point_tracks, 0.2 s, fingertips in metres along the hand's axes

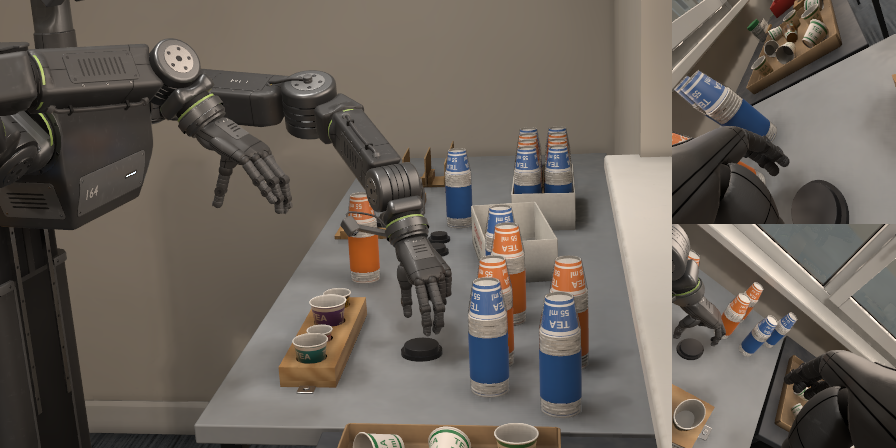R -112 -29 1484, 7 96 28, 93 4 -36, 81, tips 13 -10 103, 18 89 104, 3 90 105, -11 90 102, -24 88 86. L 122 138 1636, 7 96 28, -37 -24 90, 65, tips 13 0 105, 20 -78 105, 5 -78 105, -8 -33 56, -18 -33 50. Base. Camera 653, -7 -96 -28
0: (241.8, 111.7, 1.451)
1: (216.5, 199.7, 1.503)
2: (285.0, 202.0, 1.466)
3 thumb: (0.013, -0.010, 0.103)
4 index: (0.018, 0.089, 0.104)
5 middle: (0.003, 0.090, 0.105)
6 ring: (-0.011, 0.090, 0.102)
7 little: (-0.024, 0.088, 0.086)
10: (414.5, 239.2, 1.602)
11: (405.9, 308.6, 1.674)
12: (431.7, 326.9, 1.598)
13 thumb: (0.013, 0.000, 0.105)
14 index: (0.020, -0.078, 0.105)
15 middle: (0.005, -0.078, 0.105)
16 ring: (-0.008, -0.033, 0.056)
17 little: (-0.018, -0.033, 0.050)
base: (0.000, 0.000, 0.000)

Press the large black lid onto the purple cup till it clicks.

0: (242.0, 111.6, 1.451)
1: (216.7, 199.6, 1.503)
2: (285.2, 202.0, 1.466)
10: (415.1, 243.1, 1.604)
11: (406.4, 312.3, 1.676)
12: (432.2, 330.7, 1.599)
13 thumb: (0.013, -0.001, 0.105)
15 middle: (0.005, -0.079, 0.105)
17 little: (-0.018, -0.033, 0.049)
